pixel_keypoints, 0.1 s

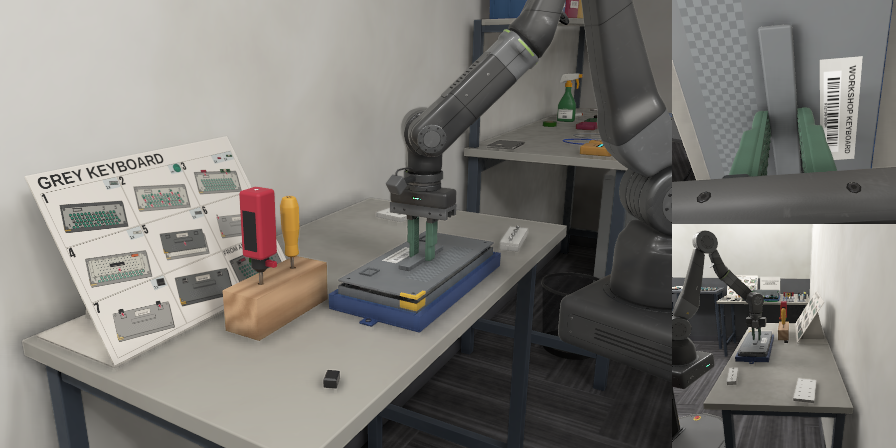R 158 51 1158, 2 96 28, -83 -14 54, 21. Base. Camera 448, -2 -96 -28

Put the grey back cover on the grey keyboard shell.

R585449502590545507579542497 B500500500
